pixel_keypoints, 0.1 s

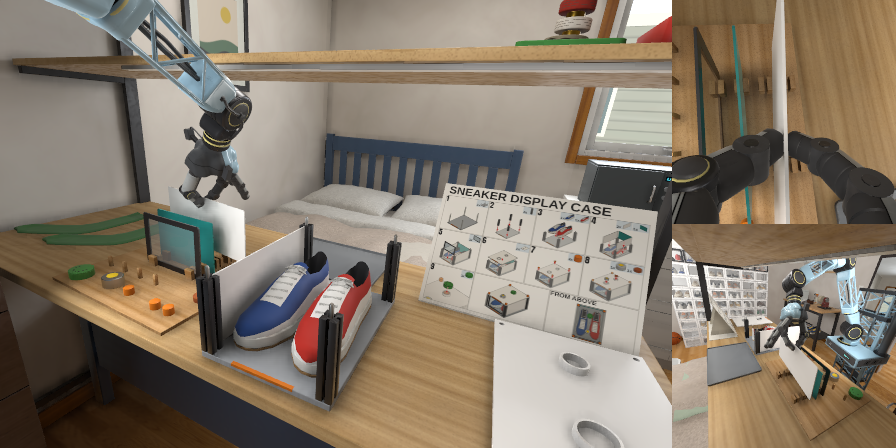R -340 -64 872, -40 66 63, 61 -31 72, 0, tips 0 -10 174, 30 111 168, 0 9 177, -30 110 169. Base. Camera 421, 6 -95 -31

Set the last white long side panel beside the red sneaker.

R386405450374461462385458466t500526485i500492505m500459473r500495503 B500500500
